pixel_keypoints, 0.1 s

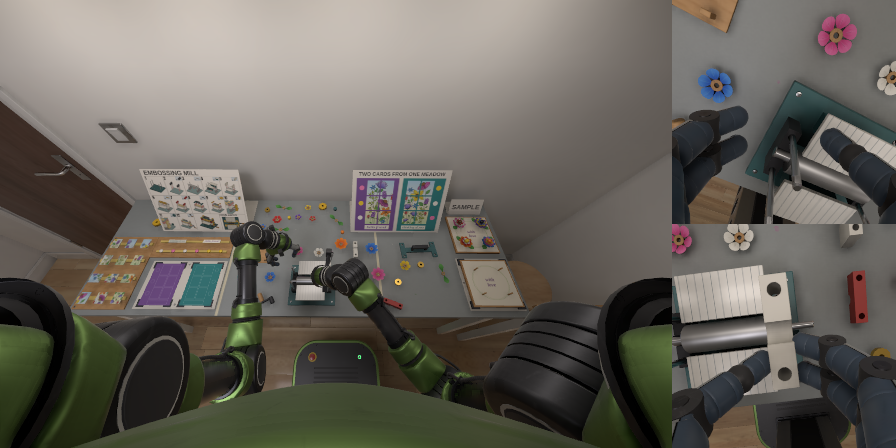R -28 187 795, 3 24 97, 100 2 -4, 13, tips 0 -16 145, 12 14 146, -12 15 146. L -199 132 873, 0 53 85, 93 -31 20, 52, tips 0 35 145, 12 -34 147, -12 -34 146. Base. Head 0 57. Camera 938, 0 -54 -84

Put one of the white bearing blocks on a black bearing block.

R489578512489578510495578511t500512496i500486494m500489496 L442528500t500501500i500500500m500500500 B500500500
